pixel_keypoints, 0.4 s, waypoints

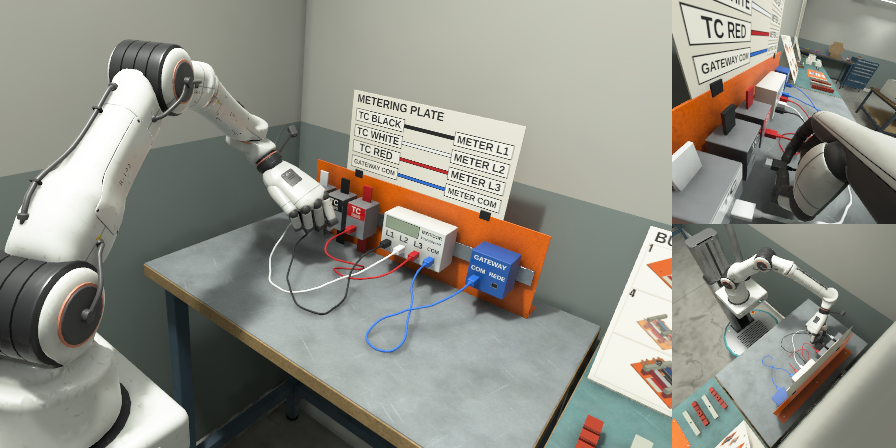R -42 14 1208, 22 76 61, 69 32 -65, 2, tips 25 50 154, 26 82 157, 9 64 89, -14 61 80, -31 59 73. Base. Camera 596, 8 -90 -42

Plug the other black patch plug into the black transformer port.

R471448502481504501485507505t501505498i501494497m500500499r500500500l500501499 B500500500
